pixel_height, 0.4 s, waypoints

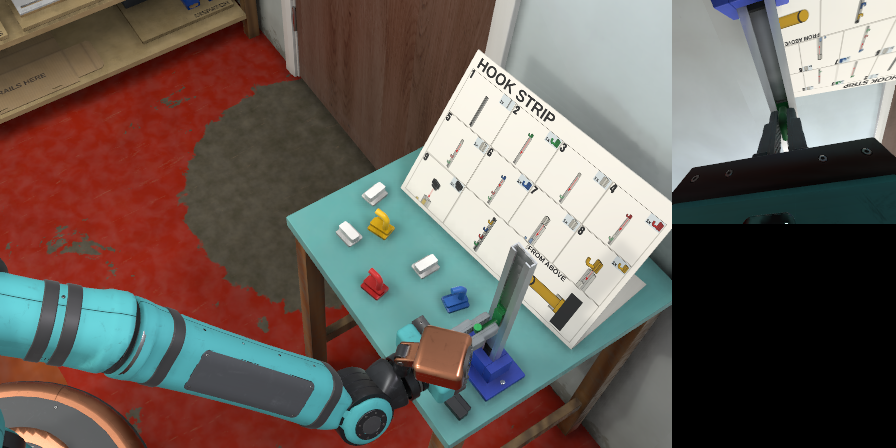R 211 1073 519, 85 -2 53, -53 0 85, 10. Camera 1243, 0 84 54, 100 0 0

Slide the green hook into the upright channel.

R476351080500500501490
